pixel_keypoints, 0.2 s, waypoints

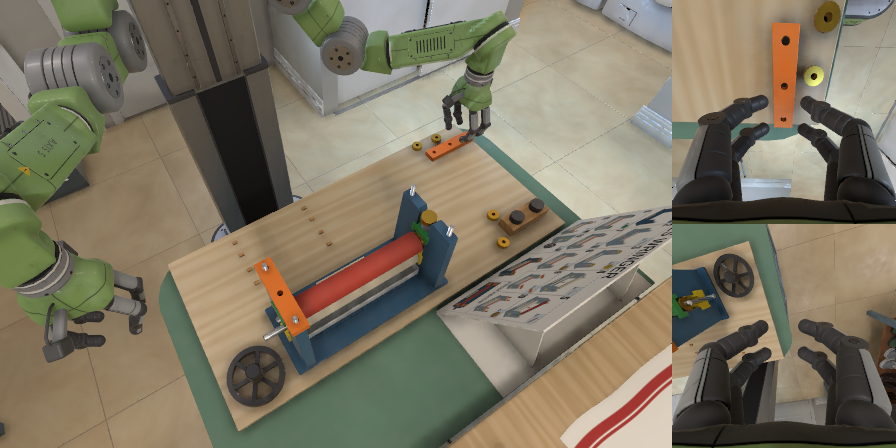R -308 136 563, 3 55 84, -94 30 -16, 33, tips 18 -25 147, 18 24 146, -18 24 147, -18 -24 146. L 319 -242 1029, 2 55 83, -52 -70 48, 35, tips 19 25 146, 18 -25 147, -18 -26 146, -18 25 147. Base. Camera 800, -3 -55 -83

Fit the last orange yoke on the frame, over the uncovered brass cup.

R229589500297635499262652501t500500500i500500500m500500500r500500500 L635299499615346501632368498t500500500i500500500m500500501r500500500 B500500500
